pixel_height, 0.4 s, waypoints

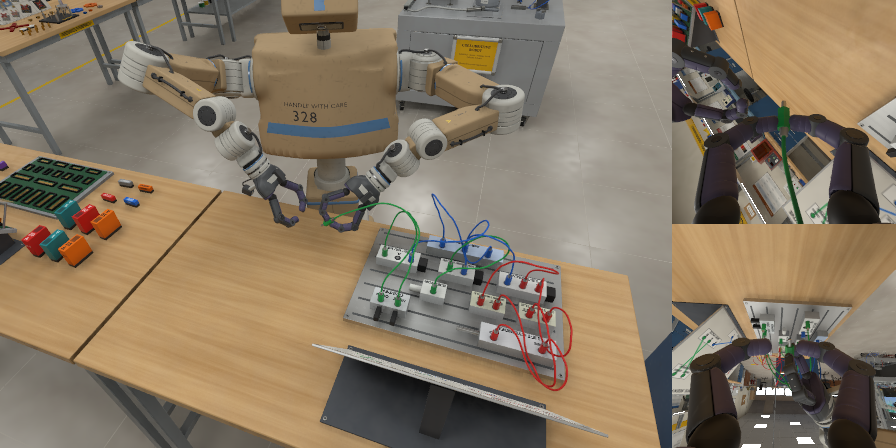R -111 666 749, 56 81 -19, 32 0 95, 26, tips 0 -21 130, 0 21 130. L -49 679 735, -76 58 -29, 63 77 -13, 7, tips 0 12 129, 0 -12 130. Base. Camera 871, -3 68 73, 100 4 0

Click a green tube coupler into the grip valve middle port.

R264196261510532518500t500500500i500500500 L356211185506472466493t500485490i500522485 B500500500
